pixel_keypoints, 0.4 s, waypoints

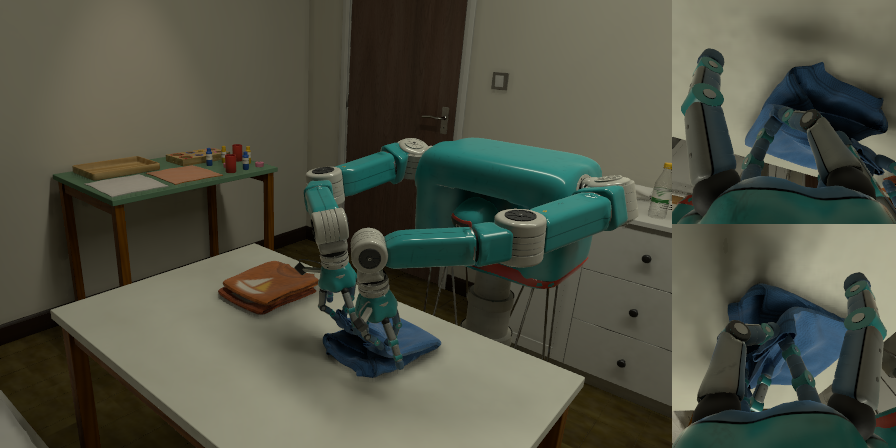R 15 199 1192, 13 91 39, 91 -26 31, 0, tips 0 -15 122, 76 0 122, 0 -1 124, -76 0 122. L 92 244 1088, 14 91 39, -91 27 -31, 0, tips 0 1 122, 76 0 122, 0 -13 122, -75 0 122. Base. Camera 655, 3 -94 -33

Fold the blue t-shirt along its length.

R498573502500645502506643500t500516491i500500500m500473479r500500500 L535615501537692500545688501t500483488i500500500m500524484r500500500 B500500500
